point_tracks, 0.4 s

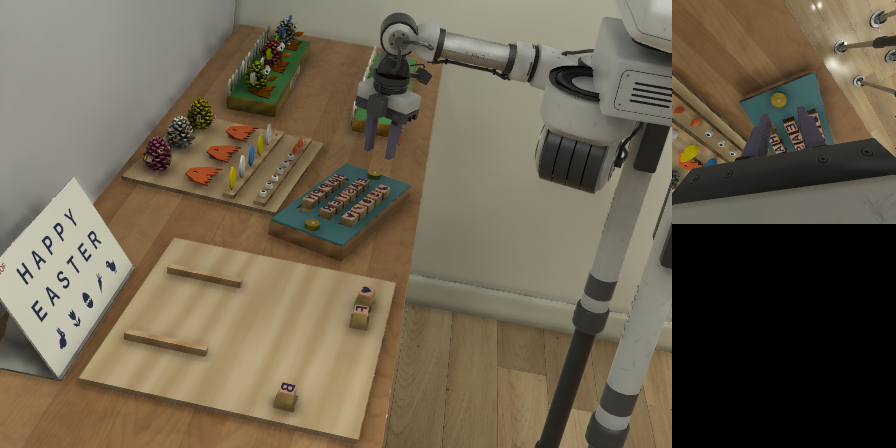R 83 -143 1875, -13 87 48, 80 38 -47, 37. Base. Camera 1661, 13 -87 -48
0: (388.9, 87.7, 1.818)
1: (366.6, 141.9, 1.889)
2: (391.5, 152.3, 1.862)
base: (0.000, 0.000, 0.000)

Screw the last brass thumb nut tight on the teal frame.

0: (398.9, 61.2, 1.742)
1: (370.9, 113.5, 1.833)
2: (407.2, 135.1, 1.765)
